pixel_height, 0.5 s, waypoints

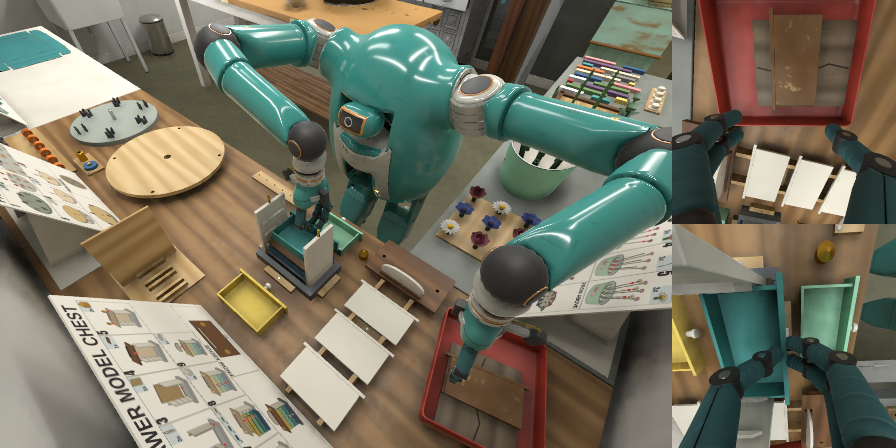R -47 567 486, 0 100 -1, 64 0 77, 1, tips 0 -9 145, 12 9 146, -12 9 146. L 231 554 195, 6 100 -1, -47 1 -88, 91, tips 0 55 145, 12 -54 147, -12 -54 147. Base. Camera 668, 1 76 65, 100 -1 0

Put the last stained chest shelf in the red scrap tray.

R332207100500500500499t500514493i500488495m500489495 L382270182501517504501t500501500i500500500m500500500 B500500500
